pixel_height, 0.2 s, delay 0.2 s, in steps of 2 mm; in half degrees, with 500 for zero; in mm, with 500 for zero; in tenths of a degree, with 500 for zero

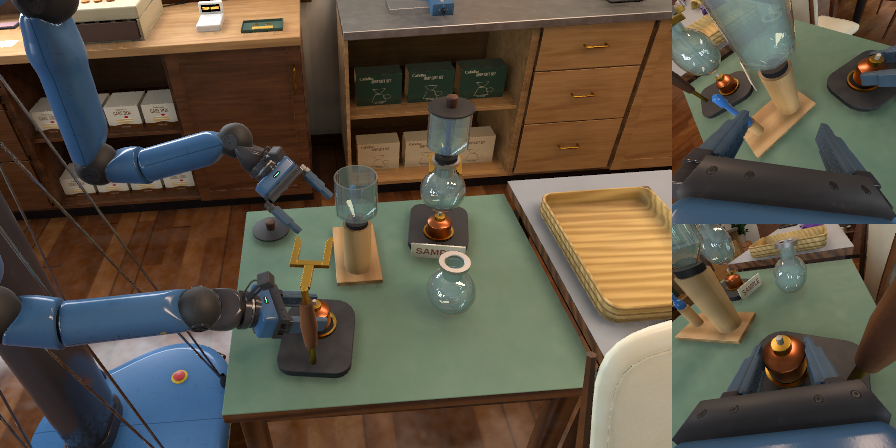R -76 766 670, 85 42 30, 33 0 -94, 54. L -85 696 900, 71 60 -37, -66 36 -66, 94. Base. Camera 1583, -3 63 77, 100 4 0

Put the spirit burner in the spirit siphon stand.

R316315403500500500490 L310210444500500500500 B500500500
